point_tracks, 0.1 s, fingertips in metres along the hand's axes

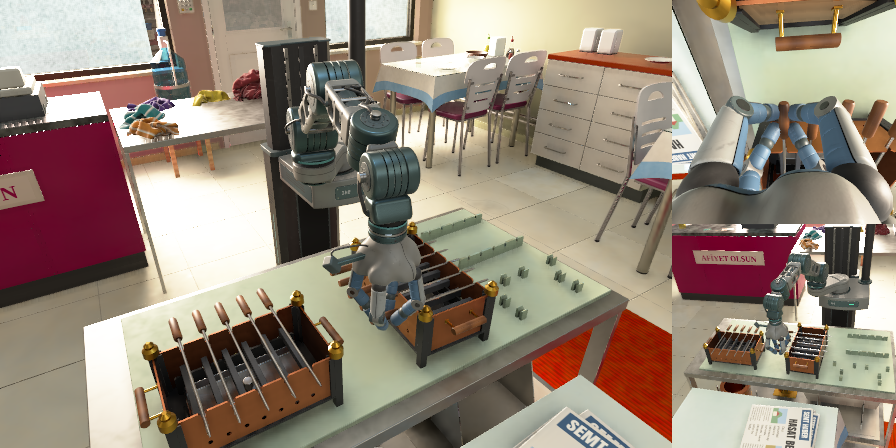R 85 155 755, 3 87 49, 34 -47 82, 19, tips 0 -19 156, 19 0 156, 0 19 156, -18 0 157. Base. Camera 623, -3 -87 -49
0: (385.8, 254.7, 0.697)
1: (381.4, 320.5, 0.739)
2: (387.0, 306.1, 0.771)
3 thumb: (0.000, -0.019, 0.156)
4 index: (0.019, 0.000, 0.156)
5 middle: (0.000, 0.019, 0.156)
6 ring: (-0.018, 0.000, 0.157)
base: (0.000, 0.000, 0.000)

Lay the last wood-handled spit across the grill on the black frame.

0: (386.0, 254.6, 0.697)
1: (381.5, 320.8, 0.738)
2: (387.4, 305.5, 0.772)
3 thumb: (0.000, -0.021, 0.156)
4 index: (0.021, 0.000, 0.156)
5 middle: (0.000, 0.021, 0.157)
6 ring: (-0.021, 0.000, 0.157)
